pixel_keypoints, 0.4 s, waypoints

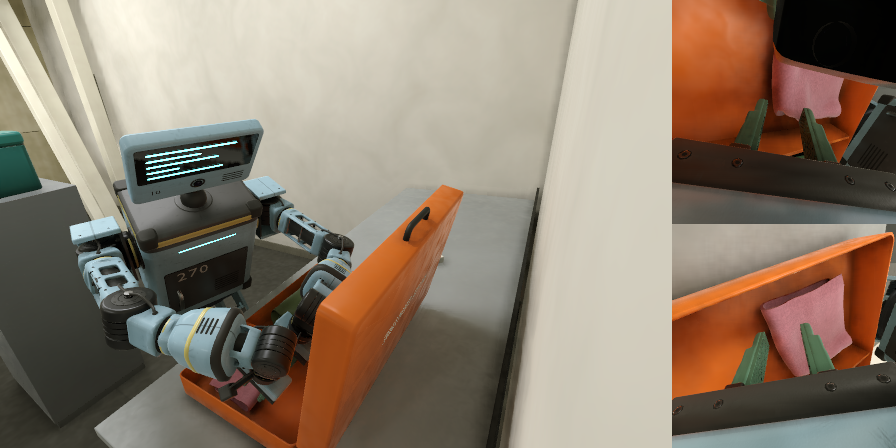R -183 369 738, -34 66 67, -76 -62 22, 38. L -137 335 812, -45 73 52, -75 -62 22, 38. Base. Camera 678, -7 -92 -39

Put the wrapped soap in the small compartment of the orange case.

R422692479426745471408719477 L460635491437673490454695484 B500500500
